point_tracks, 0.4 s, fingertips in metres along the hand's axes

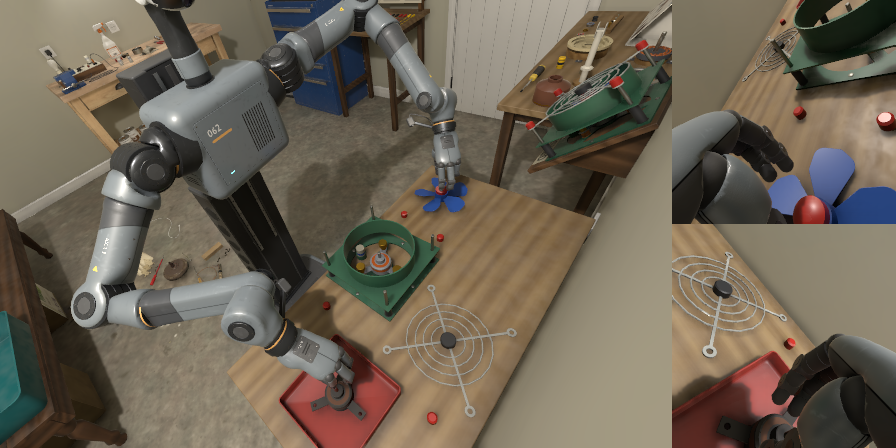R -9 288 623, 20 67 71, 90 17 -41, 31, tips 17 23 123, 26 71 125, 6 71 124, -13 40 66. L 322 -138 939, 20 67 72, -3 -73 68, 56, tips 17 -9 124, 27 -81 125, 6 -83 125, -13 -40 67. Base. Camera 731, -20 -66 -72
0: (316.1, 342.2, 0.537)
1: (319.3, 361.3, 0.634)
2: (342.0, 370.3, 0.613)
3 thumb: (0.017, 0.023, 0.123)
4 index: (0.026, 0.071, 0.125)
5 middle: (0.006, 0.071, 0.124)
6 ring: (-0.013, 0.040, 0.066)
10: (442.5, 144.3, 0.852)
11: (437.5, 170.1, 0.965)
12: (444.1, 185.8, 0.913)
13 thumb: (0.017, -0.009, 0.124)
14 index: (0.027, -0.081, 0.125)
15 middle: (0.006, -0.083, 0.125)
16 ring: (-0.013, -0.040, 0.067)
base: (0.000, 0.000, 0.000)

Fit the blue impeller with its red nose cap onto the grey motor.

0: (316.2, 342.1, 0.537)
1: (319.4, 361.2, 0.633)
2: (342.0, 370.1, 0.613)
3 thumb: (0.017, 0.022, 0.124)
4 index: (0.026, 0.071, 0.124)
10: (442.2, 145.3, 0.857)
11: (438.0, 172.6, 0.963)
12: (443.3, 185.0, 0.921)
13 thumb: (0.017, -0.018, 0.123)
14 index: (0.026, -0.076, 0.124)
15 middle: (0.006, -0.078, 0.124)
16 ring: (-0.013, -0.040, 0.066)
